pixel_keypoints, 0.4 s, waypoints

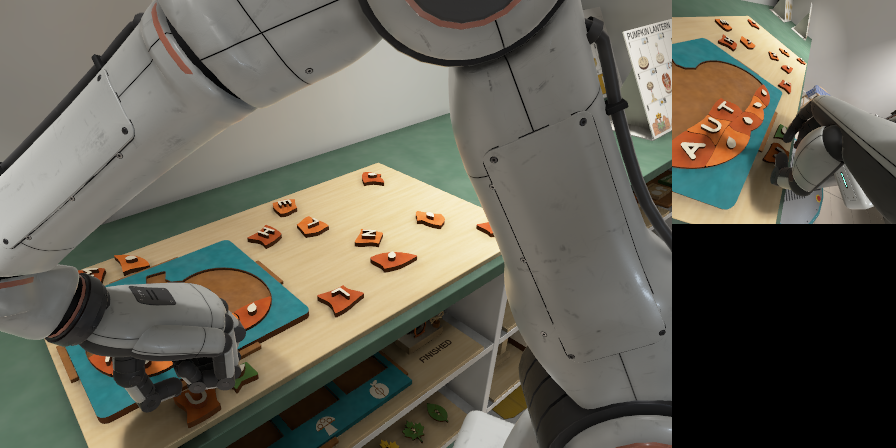R -171 197 607, 7 84 54, 81 -36 46, 11, tips 24 44 155, 25 90 156, 8 61 105, -14 57 94, -30 56 84. Base. Camera 1313, -3 -86 -50

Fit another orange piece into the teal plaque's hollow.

R338651514352766513372749510t500500500i500500500m500500500r500500500l500500500 B500500500
